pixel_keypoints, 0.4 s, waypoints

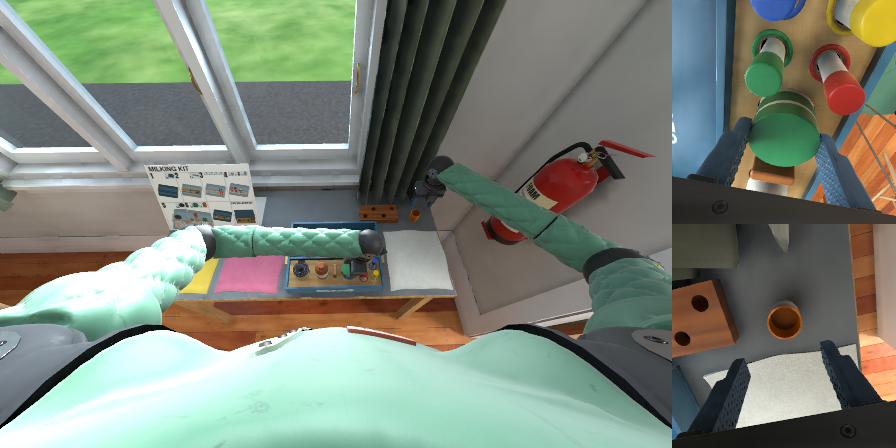R 367 -84 963, 0 53 85, 100 -1 1, 63. L 52 169 850, -23 52 82, 1 85 -53, 57. Base. Head 0 57. Camera 902, 0 -54 -84

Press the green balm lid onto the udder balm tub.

R594441501 L522548510513579513512554506 B500500500 E500500
